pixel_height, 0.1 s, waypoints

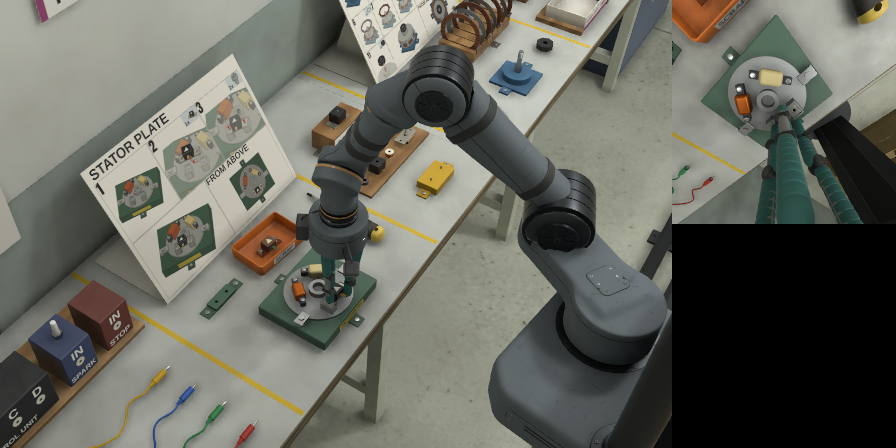R 8 1209 956, -1 100 0, 55 1 84, 26. Base. Camera 1274, 0 73 68, 100 -1 0

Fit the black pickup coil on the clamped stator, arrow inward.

R336288065499500499510 B500499500
